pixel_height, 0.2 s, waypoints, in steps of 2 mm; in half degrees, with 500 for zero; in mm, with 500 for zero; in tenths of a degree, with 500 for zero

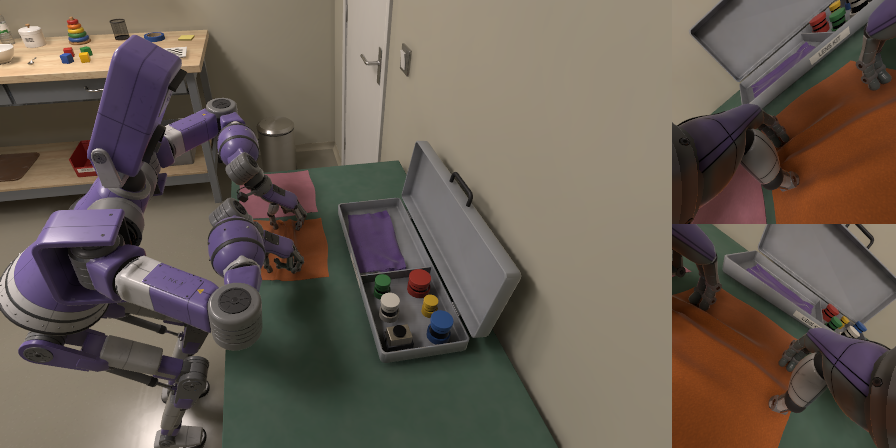R -145 798 776, 1 100 1, 100 -1 7, 48, tips 15 15 125, 24 78 125, 7 78 125, -10 40 66. L -148 799 953, 1 100 0, -100 1 -7, 49, tips 15 -14 124, 24 -79 125, 6 -78 125, -10 -40 66. Base. Camera 1613, 0 64 77, 100 0 0

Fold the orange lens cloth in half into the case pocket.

R281268406500500499485t501510499i500496500m500496499r500500499 L286225406500500500484t500494500i500510500m500510500r500500500 B500500500
